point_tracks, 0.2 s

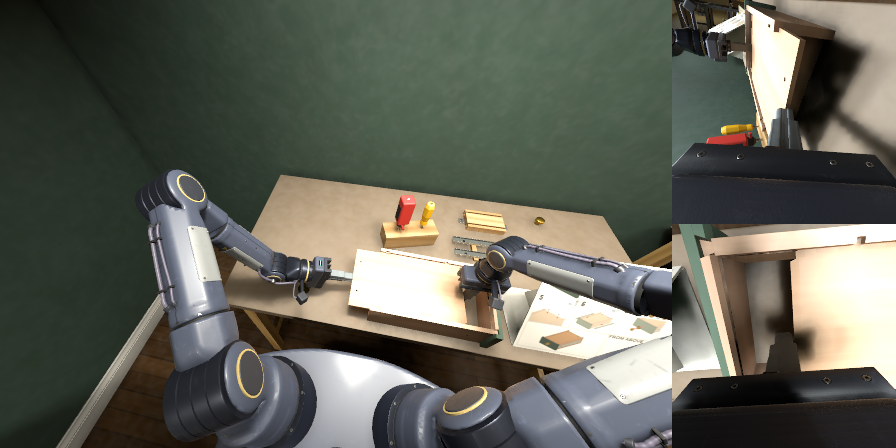R 389 208 733, 0 63 78, -98 -14 11, 0. L 38 162 764, 94 18 28, -33 60 72, 0. Base. Camera 1583, 0 -63 -78
0: (486.2, 274.4, 0.640)
1: (470.5, 294.1, 0.732)
2: (463.4, 292.9, 0.734)
10: (309.5, 271.0, 0.730)
11: (346.2, 277.3, 0.771)
12: (348.7, 274.4, 0.757)
base: (0.000, 0.000, 0.000)

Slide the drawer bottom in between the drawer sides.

0: (486.1, 274.4, 0.640)
1: (470.4, 294.1, 0.732)
2: (463.3, 292.9, 0.734)
10: (310.1, 271.1, 0.730)
11: (346.8, 277.5, 0.772)
12: (349.3, 274.5, 0.757)
